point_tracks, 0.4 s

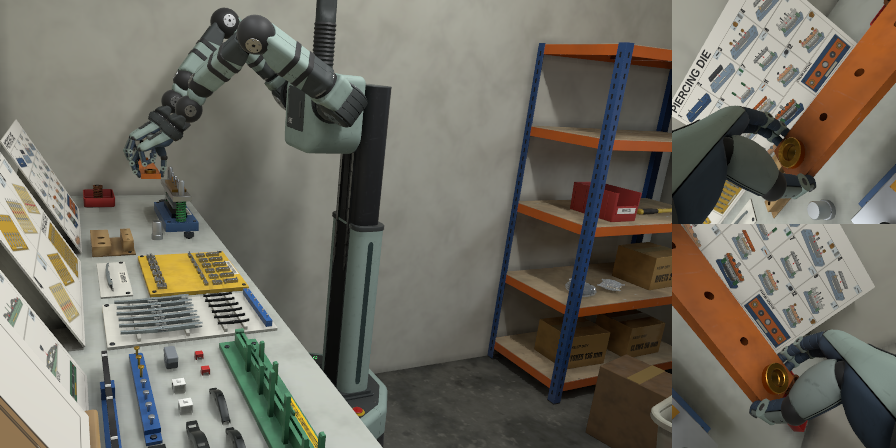R -583 -192 1717, -8 96 25, -86 6 -50, 44, tips 14 7 105, 20 65 105, 6 63 106, -8 35 48. L -498 -137 1535, -9 96 26, 95 0 32, 44, tips 13 -10 105, 20 -67 105, 5 -66 105, -9 -36 47. Base. Camera 470, 8 -96 -26
0: (140.3, 118.5, 1.687)
1: (151.3, 159.0, 1.733)
2: (129.1, 159.0, 1.701)
3: (0.014, 0.007, 0.105)
4: (0.020, 0.065, 0.105)
5: (0.006, 0.063, 0.106)
6: (-0.008, 0.035, 0.048)
10: (149.1, 126.9, 1.503)
11: (161.5, 172.3, 1.545)
12: (136.2, 171.6, 1.524)
13: (0.013, -0.010, 0.105)
14: (0.020, -0.067, 0.105)
15: (0.005, -0.066, 0.105)
16: (-0.009, -0.036, 0.047)
base: (0.000, 0.000, 0.000)

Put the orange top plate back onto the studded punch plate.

0: (163.9, 116.8, 1.714)
1: (171.9, 156.6, 1.757)
2: (155.3, 156.7, 1.732)
3: (0.014, 0.037, 0.099)
4: (0.019, 0.049, 0.101)
5: (0.005, 0.048, 0.101)
6: (-0.008, 0.035, 0.047)
10: (175.5, 125.1, 1.530)
11: (184.4, 169.6, 1.570)
12: (165.6, 169.1, 1.554)
13: (0.014, -0.040, 0.098)
14: (0.019, -0.053, 0.103)
15: (0.004, -0.051, 0.101)
16: (-0.009, -0.035, 0.047)
